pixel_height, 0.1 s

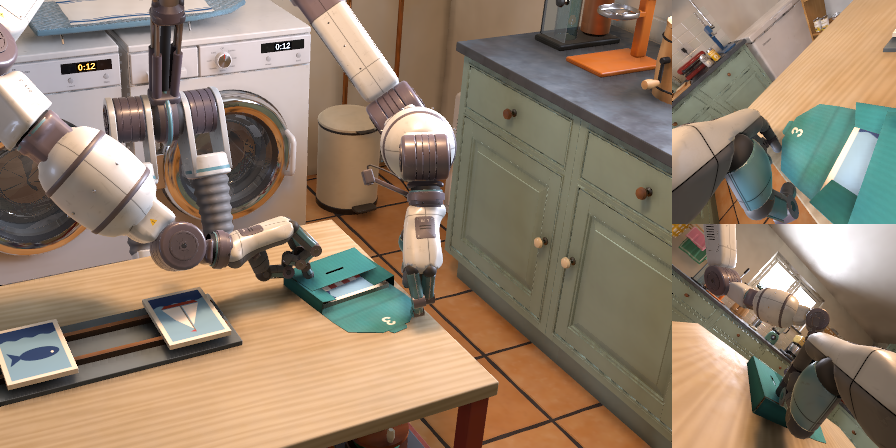R -18 897 1490, 65 75 14, 69 -65 32, 0, tips 30 55 100, 26 57 153, 8 54 93. L 171 923 1457, -1 99 13, -11 -13 99, 36, tips 23 -20 140, 23 -98 143, 9 -54 93. Base. Camera 937, 2 47 88, 100 -4 0

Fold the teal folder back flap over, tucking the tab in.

R306274034500500501500t500501499i502491495 L409291026501501500499t500500500i500502500m500500500 B500500500
